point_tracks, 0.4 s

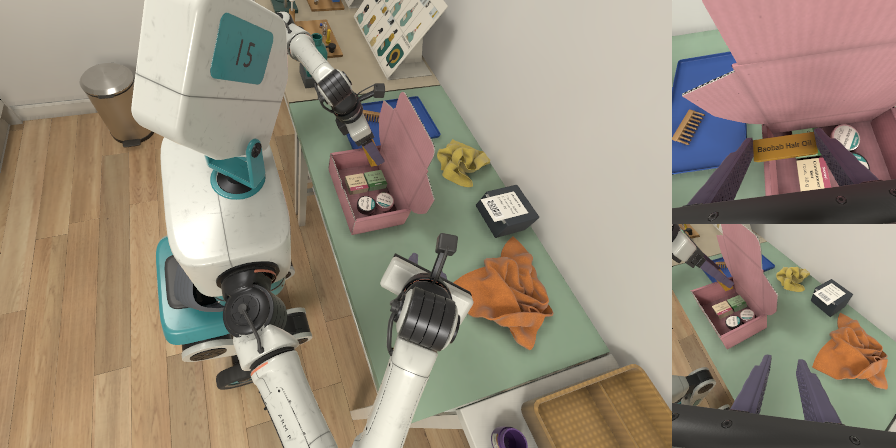R 170 81 664, 24 -13 96, 88 45 -16, 38. L 106 -218 981, 42 31 85, 29 84 -45, 89. Base. Camera 844, 10 -50 -86
0: (424.3, 283.5, 0.548)
1: (409.9, 258.0, 0.669)
2: (437.6, 272.3, 0.659)
10: (356.8, 122.4, 0.879)
11: (378.9, 160.8, 0.957)
12: (365.9, 132.3, 1.006)
base: (0.000, 0.000, 0.000)

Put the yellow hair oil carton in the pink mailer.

0: (424.3, 283.5, 0.548)
1: (409.9, 257.9, 0.668)
2: (437.6, 272.2, 0.659)
10: (370.7, 147.6, 0.863)
11: (391.6, 183.3, 0.942)
12: (379.1, 155.9, 0.987)
